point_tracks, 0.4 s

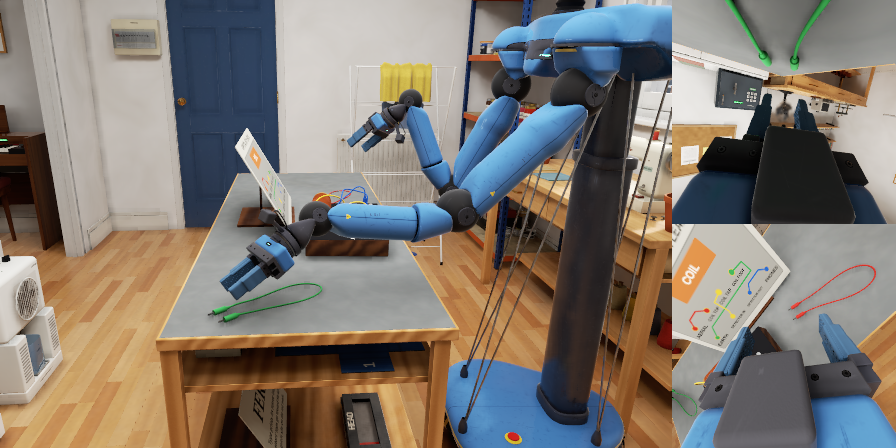R 78 -269 1691, -72 56 40, 50 2 87, 94. L -205 124 988, -73 61 -31, 55 27 -79, 35. Base. Camera 493, 1 -95 -31
0: (385.1, 120.7, 1.642)
1: (350.0, 140.7, 1.641)
2: (365.5, 146.2, 1.740)
10: (278.1, 248.1, 1.025)
11: (236.9, 291.0, 0.967)
12: (226.1, 280.8, 1.010)
base: (0.000, 0.000, 0.000)

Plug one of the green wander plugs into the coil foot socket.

0: (385.1, 120.7, 1.642)
1: (350.0, 140.7, 1.642)
2: (365.6, 146.2, 1.740)
10: (277.7, 250.8, 1.027)
11: (236.3, 293.6, 0.968)
12: (225.8, 283.5, 1.011)
